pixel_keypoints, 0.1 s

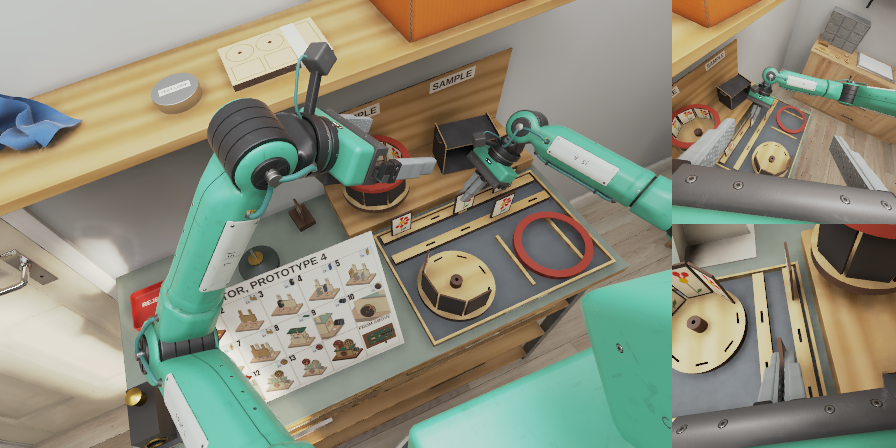R 315 -70 1024, -47 67 57, -38 -74 56, 3. L 74 -105 548, 75 -14 65, 60 56 -57, 110. Base. Camera 958, -13 -55 -82

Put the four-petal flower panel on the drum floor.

R652422480619480482616473479 L485381500 B500500500
